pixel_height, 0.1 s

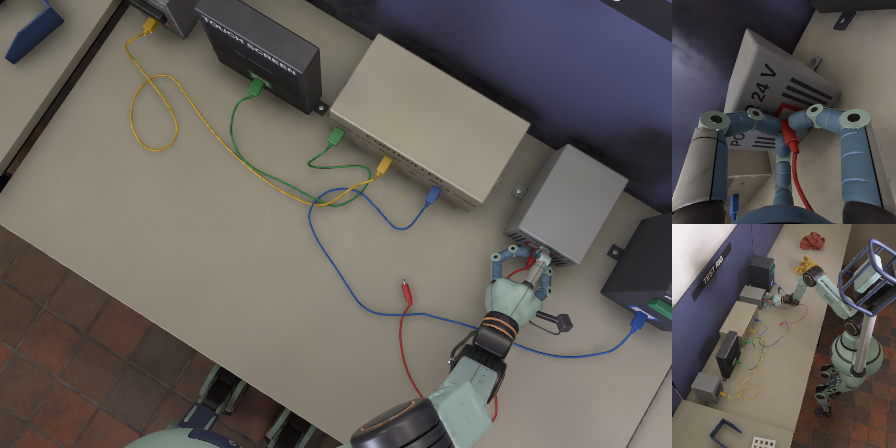R 356 1131 80, 51 32 80, -18 95 -26, 14, tips 0 -12 127, 15 6 130, -15 7 130. Base. Camera 1184, 0 99 11, 100 0 0

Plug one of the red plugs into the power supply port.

R536250053500500500505t500496502i502502500m498502500 B500500500
